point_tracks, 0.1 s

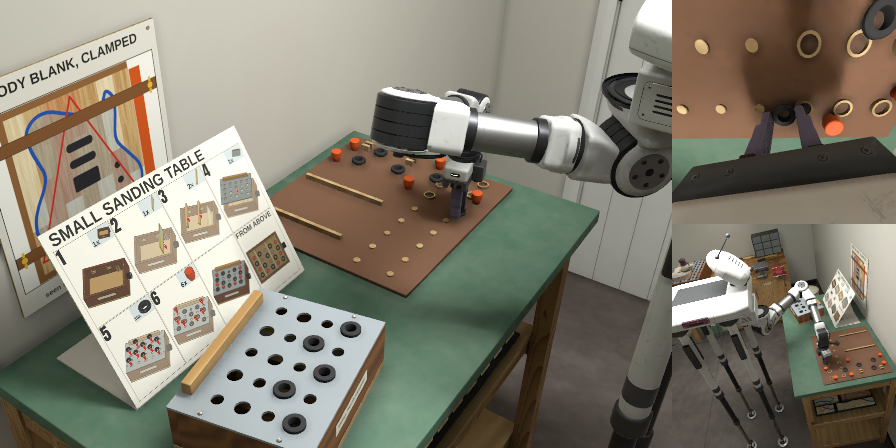R 251 -35 1598, 0 82 57, 39 -52 76, 31. Base. Camera 1758, 0 -82 -57
0: (462.8, 154.9, 1.530)
1: (453.6, 212.2, 1.579)
2: (460.4, 199.7, 1.618)
base: (0.000, 0.000, 0.000)

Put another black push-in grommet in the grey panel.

0: (462.6, 152.5, 1.526)
1: (454.1, 208.8, 1.578)
2: (459.6, 198.7, 1.610)
